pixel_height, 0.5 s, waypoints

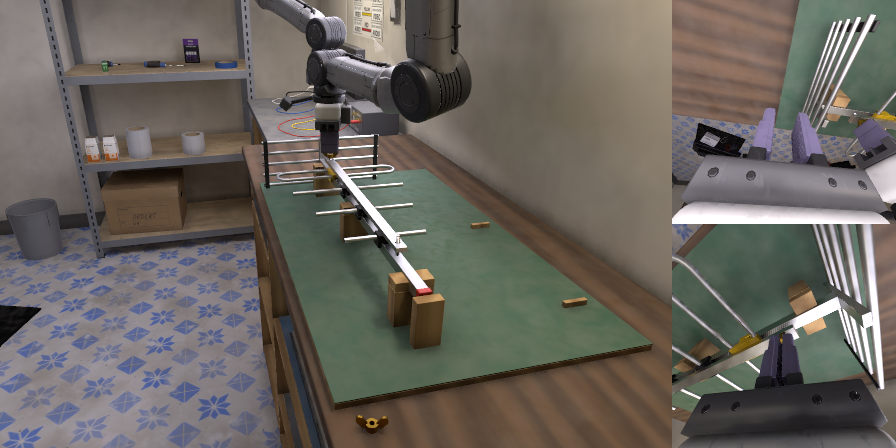R -15 322 1127, 0 100 0, 9 0 100, 2. L -24 264 1292, 0 100 0, 25 0 -97, 24. Base. Camera 463, 0 41 91, 100 0 0

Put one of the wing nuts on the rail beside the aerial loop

R329146140500500501521 L326106198 B500500500
